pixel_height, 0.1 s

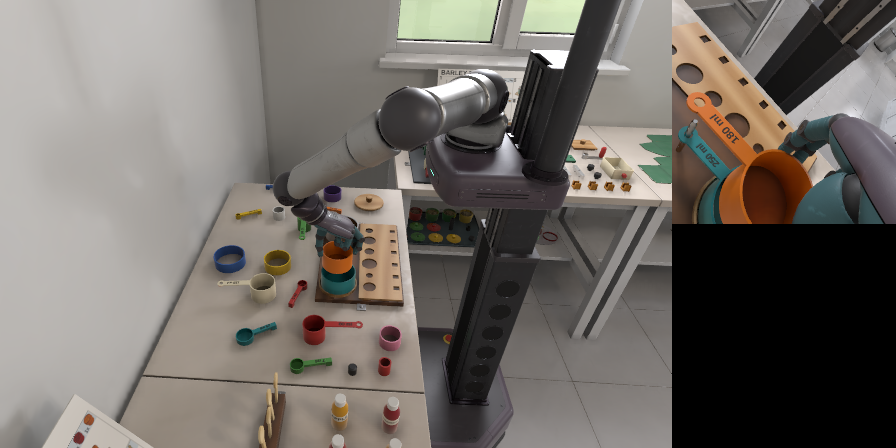R 14 715 866, 0 100 0, 98 0 22, 71, tips 15 5 124, 24 91 125, 6 91 125, -10 42 56, -22 42 51. Base. Camera 845, 1 59 81, 100 -2 0

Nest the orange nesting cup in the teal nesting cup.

R337255115499502500486t500518499i500493501m500489499r500500500l500500500 B500500500
